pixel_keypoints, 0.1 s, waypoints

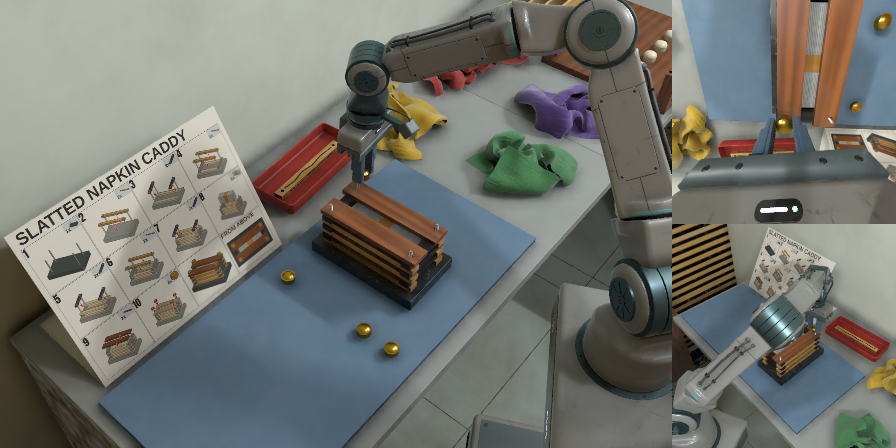R 50 -96 1361, -2 69 73, -55 60 -58, 24. Base. Camera 1091, 0 -68 -73

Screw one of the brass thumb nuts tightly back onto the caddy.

R525343505525416500520425510 B500500500
